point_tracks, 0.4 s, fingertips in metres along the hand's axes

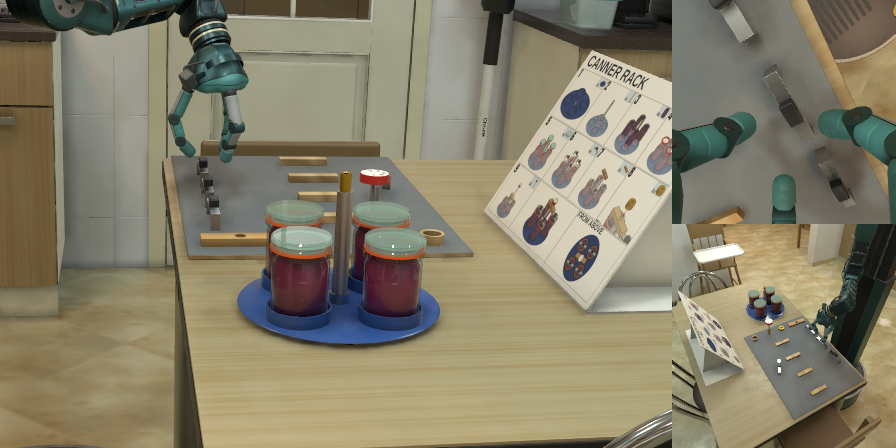R -188 -117 1725, -5 95 30, -65 -26 72, 53, tips 0 -31 154, 31 18 152, -33 19 154. Base. Camera 509, 5 -95 -30
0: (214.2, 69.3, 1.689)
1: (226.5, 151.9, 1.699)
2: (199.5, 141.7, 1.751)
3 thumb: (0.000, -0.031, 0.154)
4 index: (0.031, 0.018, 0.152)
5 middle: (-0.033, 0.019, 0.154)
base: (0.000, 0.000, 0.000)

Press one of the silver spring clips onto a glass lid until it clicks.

0: (214.3, 69.4, 1.689)
1: (222.5, 150.4, 1.707)
2: (203.4, 143.2, 1.744)
3 thumb: (0.000, -0.020, 0.153)
4 index: (0.030, 0.017, 0.152)
5 middle: (-0.017, 0.010, 0.152)
